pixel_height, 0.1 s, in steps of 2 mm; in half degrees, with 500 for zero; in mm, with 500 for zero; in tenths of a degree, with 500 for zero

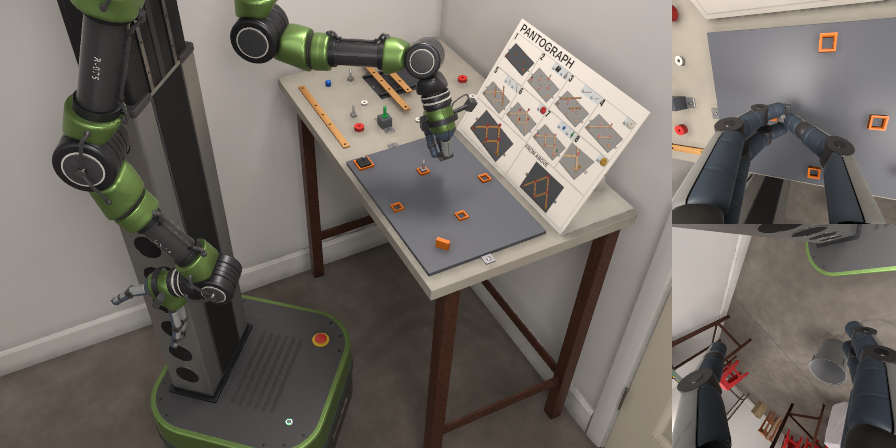R -436 1151 947, -53 85 4, 80 52 -30, 126, tips 0 -75 146, 12 74 147, -12 74 147. L 190 977 1257, 9 96 26, 32 22 -92, 0, tips 0 7 146, 12 -8 147, -12 -2 146. Base. Camera 1869, -3 69 73, 100 4 0

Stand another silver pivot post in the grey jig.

R147318359 L446171446504503499500t500496498i500505497m500502499 B500500500
